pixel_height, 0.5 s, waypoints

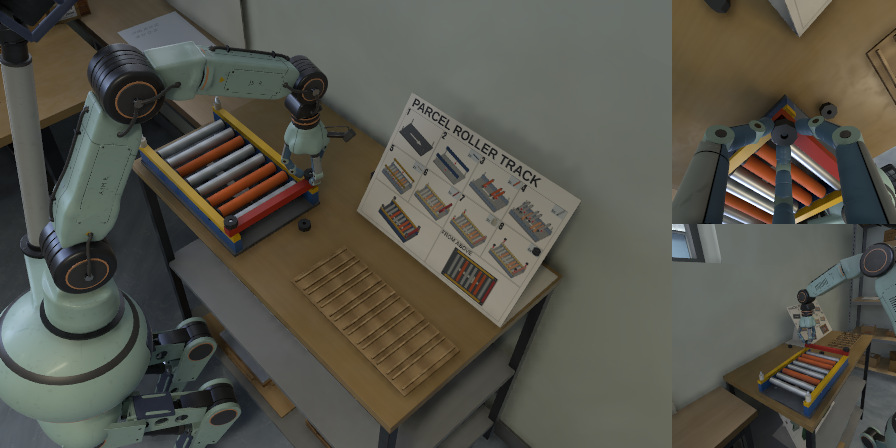R -61 1012 1051, 1 100 0, -56 1 -83, 26, tips 0 -22 146, 19 12 146, -17 9 145. Base. Camera 1108, 0 75 66, 100 0 0

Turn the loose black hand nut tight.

R308173096500365499509t500495500i504501500m495504501
